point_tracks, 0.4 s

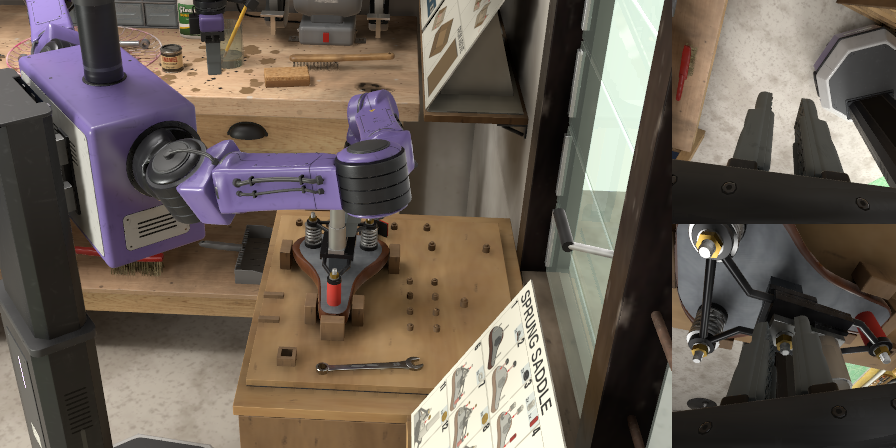R 15 3 1611, -23 88 42, 44 48 -76, 19. L -261 -338 1968, -1 85 53, 15 52 -84, 21. Base. Camera 1793, 1 -85 -53
0: (359.8, 162.9, 1.560)
1: (338.6, 219.6, 1.625)
2: (348.6, 230.3, 1.596)
10: (209.7, 10.9, 1.904)
11: (213.7, 68.9, 1.950)
12: (212.9, 61.7, 1.985)
base: (0.000, 0.000, 0.000)

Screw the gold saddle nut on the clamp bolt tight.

0: (347.6, 157.6, 1.575)
1: (330.4, 221.3, 1.620)
2: (350.9, 225.9, 1.607)
10: (209.9, 10.9, 1.905)
11: (213.9, 69.0, 1.950)
12: (213.1, 61.7, 1.985)
base: (0.000, 0.000, 0.001)
